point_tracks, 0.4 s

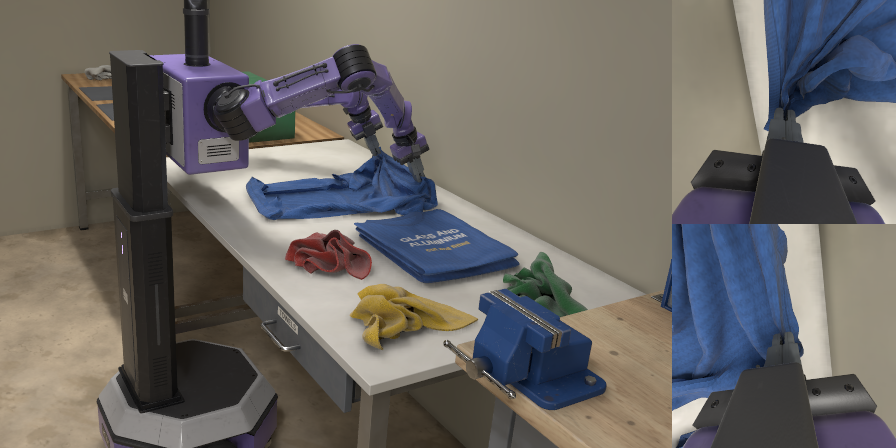R 239 -139 2185, 33 78 53, 85 -49 19, 4. L 125 -233 2400, 36 77 53, -89 46 -7, 4. Base. Camera 1546, 5 -93 -37
0: (406.1, 140.3, 2.121)
1: (414.3, 177.0, 2.183)
2: (421.3, 173.0, 2.187)
10: (361.6, 117.8, 2.336)
11: (371.0, 151.3, 2.399)
12: (377.6, 147.9, 2.400)
base: (0.000, 0.000, 0.000)

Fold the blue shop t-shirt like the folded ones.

0: (406.3, 152.1, 2.151)
1: (413.8, 188.4, 2.212)
2: (421.5, 184.2, 2.216)
10: (363.9, 127.5, 2.365)
11: (372.8, 160.5, 2.427)
12: (378.4, 157.7, 2.429)
